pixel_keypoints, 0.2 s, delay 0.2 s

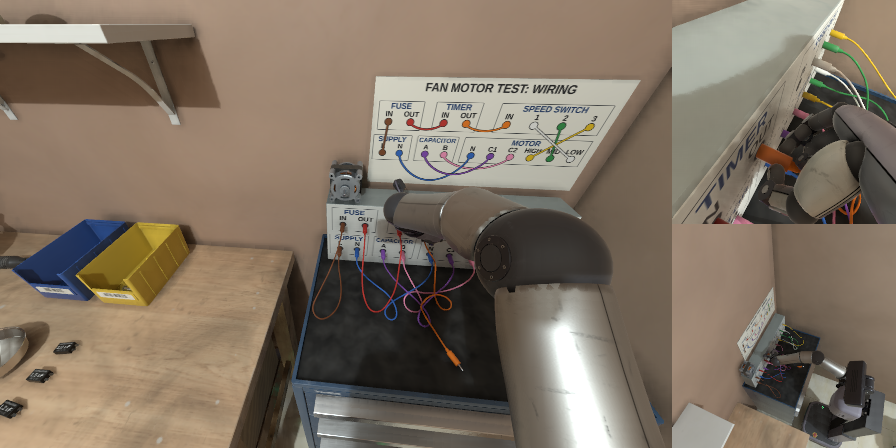R 225 29 670, -1 31 95, 99 14 -3, 4, tips 14 28 90, 15 51 92, 5 37 59, -9 34 51. Base. Head 6 38. Camera 1529, 0 -79 -62

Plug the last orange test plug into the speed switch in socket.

R609485418582509433595512432t501496501i499502499m500500504r500499504 B500500500 E500500
